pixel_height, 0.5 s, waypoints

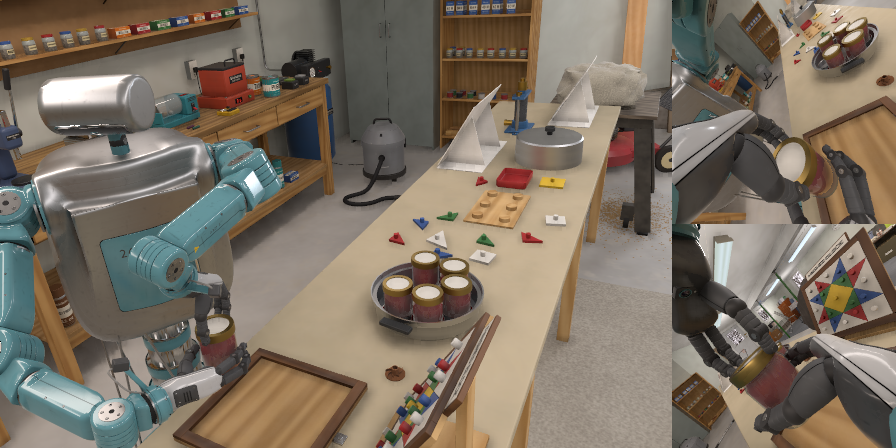R -278 649 814, 17 8 98, 99 -1 -17, 82, tips 16 -2 124, 24 95 125, 7 95 125. L -277 591 820, -1 100 -1, -16 -1 -99, 66, tips 15 -5 124, 24 -86 126, 6 -86 125. Base. Camera 818, -4 44 90, 100 8 0

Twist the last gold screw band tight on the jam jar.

R218350169500500500498t499501500i500499500m500499500 L213322229500455500485t502464494i498518498m500517496 B500500500
